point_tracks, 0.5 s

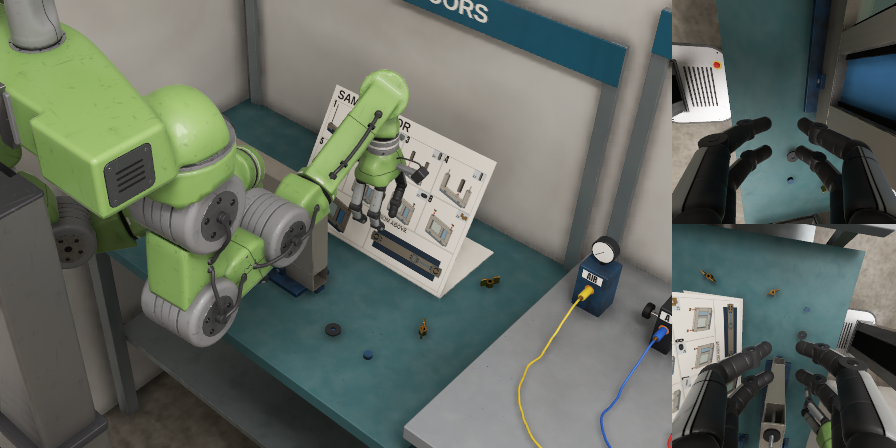R 75 -18 1701, -1 76 65, -54 54 -64, 25, tips 18 -20 147, 18 21 147, -18 21 146, -18 -20 146. L -135 79 1818, 14 68 72, 66 -61 45, 28, tips 18 22 147, 18 -22 146, -18 -22 146, -18 21 147. Base. Camera 2121, 1 -77 -64
0: (379.7, 158.8, 1.623)
1: (383.4, 206.1, 1.715)
2: (370.3, 219.6, 1.686)
3: (0.018, -0.020, 0.147)
4: (0.018, 0.021, 0.147)
5: (-0.018, 0.021, 0.146)
6: (-0.018, -0.020, 0.146)
10: (251.6, 221.6, 1.732)
11: (272.8, 256.6, 1.829)
12: (255.4, 272.2, 1.808)
13: (0.018, 0.022, 0.147)
14: (0.018, -0.022, 0.146)
15: (-0.018, -0.022, 0.146)
16: (-0.018, 0.021, 0.147)
base: (0.000, 0.000, 0.000)

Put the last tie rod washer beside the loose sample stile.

0: (409.4, 230.3, 1.624)
1: (403.3, 272.9, 1.719)
2: (407.1, 290.3, 1.684)
3: (0.019, -0.021, 0.147)
10: (319.1, 251.2, 1.738)
11: (327.9, 291.7, 1.829)
12: (310.8, 304.7, 1.801)
13: (0.018, 0.021, 0.146)
14: (0.018, -0.023, 0.146)
16: (-0.018, 0.021, 0.146)
